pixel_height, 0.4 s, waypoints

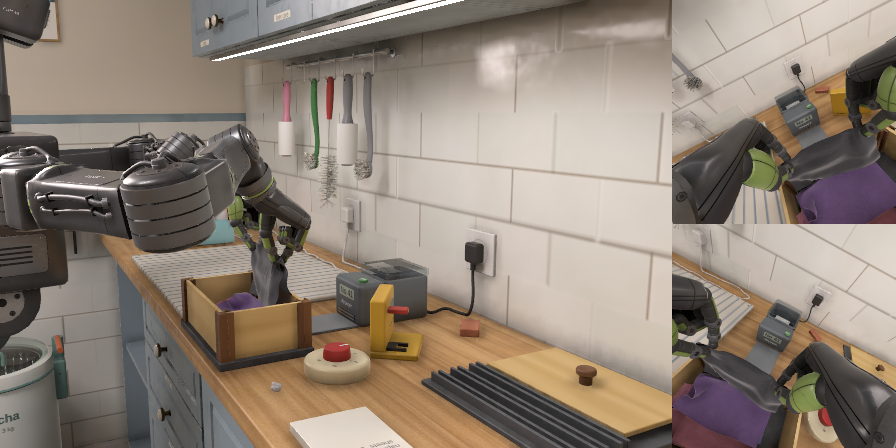R -100 249 1111, -15 97 20, 90 5 44, 0, tips 15 40 123, 17 55 125, 7 45 64, -10 43 57, -22 42 51. L -155 249 1231, 20 96 -19, -90 10 -43, 0, tips 15 -39 123, 16 -54 124, 7 -45 64, -10 -43 57, -22 -42 51. Base. Camera 406, 0 17 99, 100 1 0

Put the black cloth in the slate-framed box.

R275261150500500500500t501505498i501495498m500500499r500500500l501500500 L250246152499500501500t501496499i500504499m500500500r500501500l500500500 B500500500
